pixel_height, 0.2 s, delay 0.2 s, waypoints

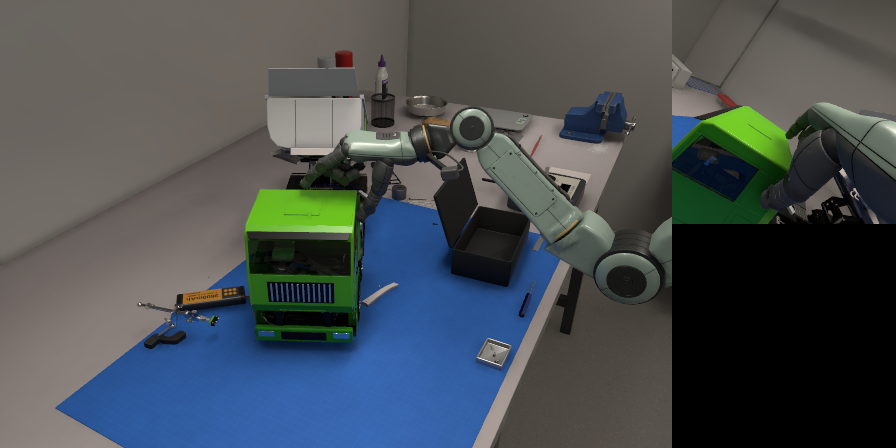R -12 482 945, -55 83 3, -83 -55 8, 66, tips 20 -1 149, 19 116 150, 8 52 90, -14 48 80. Camera 720, -1 49 87, 100 2 0

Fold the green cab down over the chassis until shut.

R350201230501499503490t498510502m500500499r500500500
